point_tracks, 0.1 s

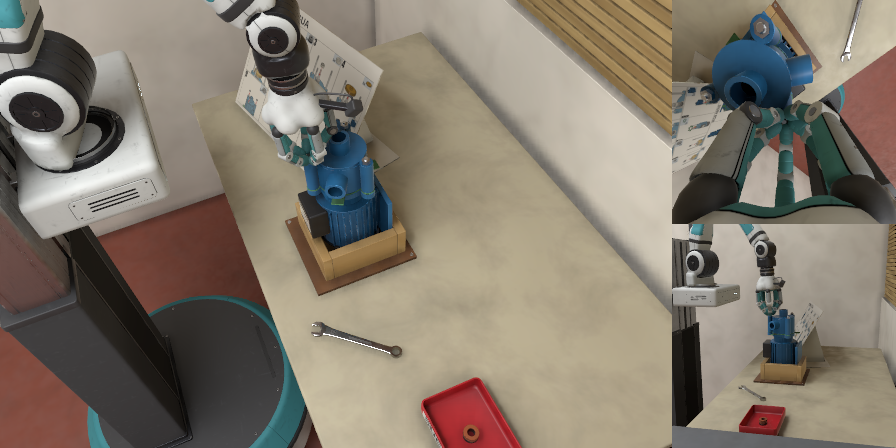R -47 -119 987, 14 59 79, -95 30 -5, 8, tips 0 -12 145, 13 -6 146, 10 8 145, -4 10 144, -12 -1 144. Base. Camera 973, -8 -62 -78
0: (292.3, 97.2, 0.892)
1: (314.7, 149.3, 0.988)
2: (298.8, 154.2, 0.986)
3: (0.000, -0.012, 0.145)
4: (0.013, -0.006, 0.146)
5: (0.010, 0.008, 0.145)
6: (-0.004, 0.010, 0.144)
7: (-0.012, -0.001, 0.144)
base: (0.000, 0.000, 0.000)

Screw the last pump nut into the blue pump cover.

0: (291.6, 85.7, 0.875)
1: (319.8, 138.3, 0.971)
2: (293.1, 146.5, 0.969)
3: (0.000, -0.023, 0.146)
4: (0.021, -0.008, 0.146)
5: (0.014, 0.017, 0.146)
6: (-0.015, 0.020, 0.146)
7: (-0.025, -0.007, 0.146)
